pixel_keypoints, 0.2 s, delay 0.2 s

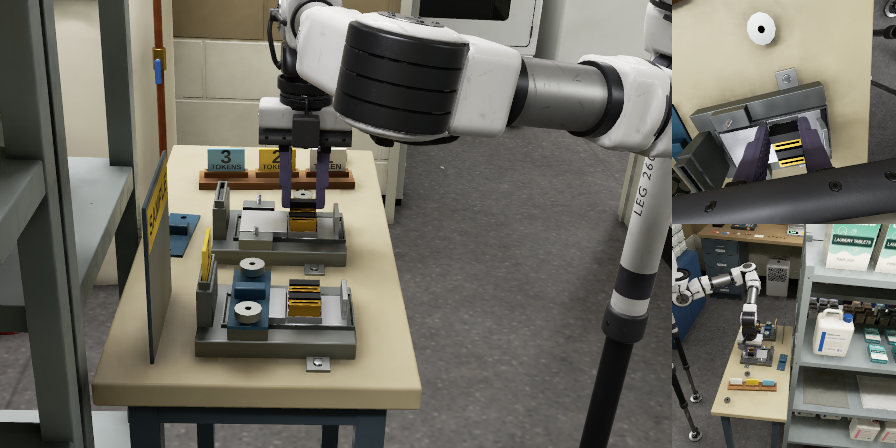R -41 -33 1097, -4 93 37, 100 2 5, 31. Base. Camera 511, 5 -90 -44

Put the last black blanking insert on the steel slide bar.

R469327502450465503482466502 B500500500
